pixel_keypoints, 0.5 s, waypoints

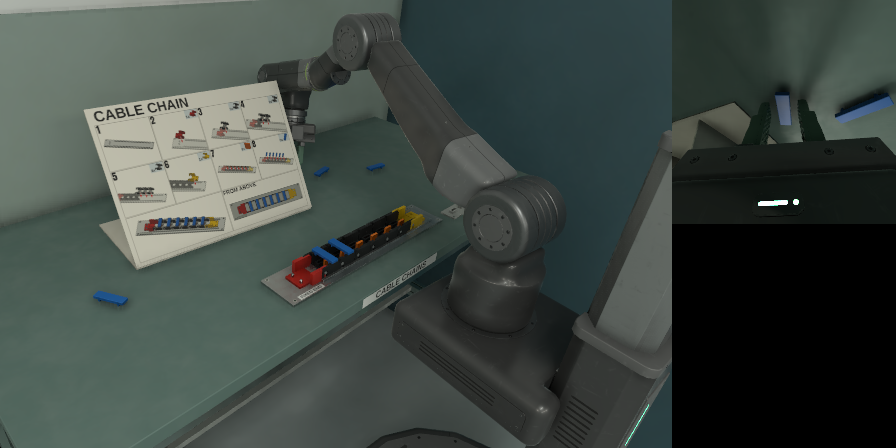R -120 -144 1331, -8 98 17, 92 1 39, 32. Base. Camera 593, 8 -85 -52

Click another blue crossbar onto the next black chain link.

R456348500450416504457417495 B500500500
